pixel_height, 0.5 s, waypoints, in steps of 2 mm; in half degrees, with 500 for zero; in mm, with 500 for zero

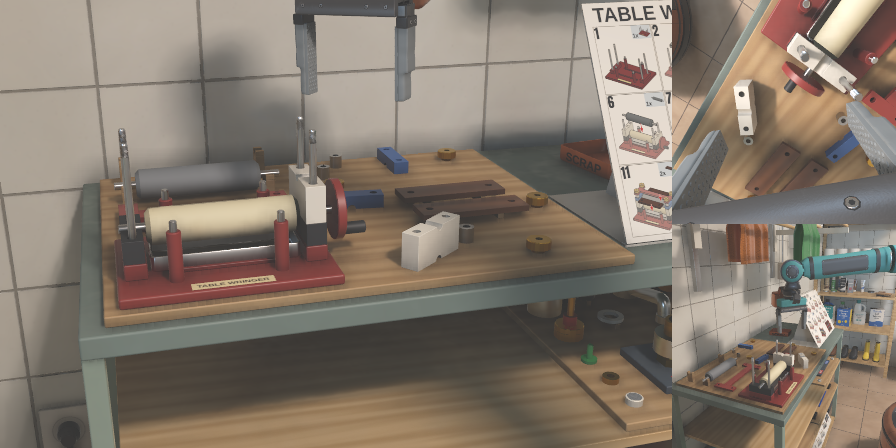R 18 183 901, 2 100 -2, -89 2 45, 98. Camera 1149, 0 35 94, 100 1 0

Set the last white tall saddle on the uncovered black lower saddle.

R391122463500426501500
